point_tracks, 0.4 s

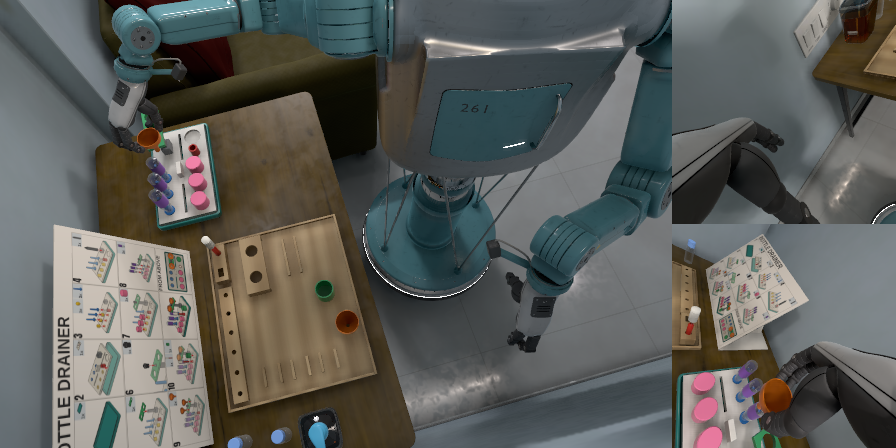R -398 -184 939, 6 39 92, -63 73 -27, 42, tips 15 17 125, 24 75 125, 6 74 126. L 326 157 817, 6 11 99, -3 -99 11, 96, tips 15 12 123, 21 -106 124, 4 -106 125. Base. Camera 1717, -7 -39 -92
0: (117.5, 98.9, 0.828)
1: (157.1, 125.9, 0.947)
2: (135.4, 145.7, 0.930)
3: (0.015, 0.017, 0.125)
4: (0.024, 0.075, 0.125)
5: (0.006, 0.074, 0.126)
10: (537.3, 314.1, 0.698)
11: (509.7, 276.5, 0.824)
12: (514.4, 340.5, 0.811)
13: (0.015, 0.012, 0.123)
14: (0.021, -0.106, 0.124)
15: (0.004, -0.106, 0.125)
base: (0.000, 0.000, 0.000)

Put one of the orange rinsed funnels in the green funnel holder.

0: (112.4, 88.3, 0.871)
1: (148.3, 117.2, 0.988)
2: (132.4, 131.6, 0.975)
3: (0.015, 0.025, 0.124)
4: (0.024, 0.071, 0.125)
5: (0.006, 0.069, 0.125)
10: (537.2, 314.3, 0.699)
11: (509.7, 276.6, 0.824)
12: (514.4, 340.6, 0.811)
